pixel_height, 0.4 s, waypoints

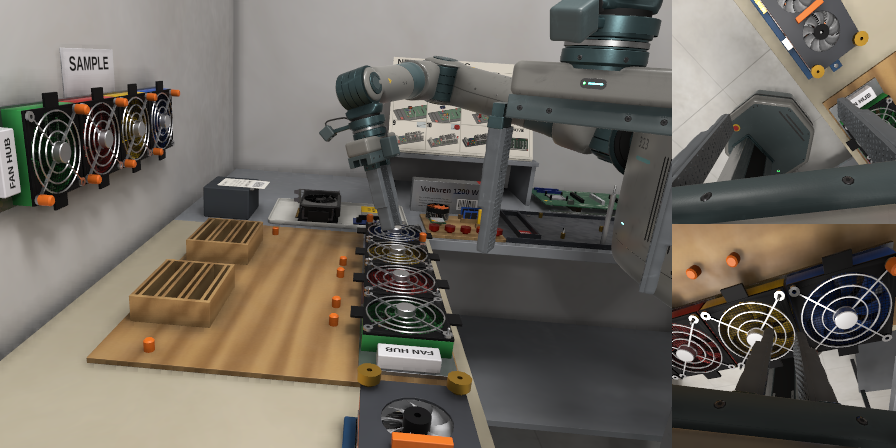R 124 296 971, 30 94 -17, 50 0 87, 25. L 215 159 447, 0 100 0, -84 0 55, 128. Base. Camera 385, 2 30 95, 100 -6 0

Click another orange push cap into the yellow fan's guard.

R335229074500489501500 L562255225 B500500500
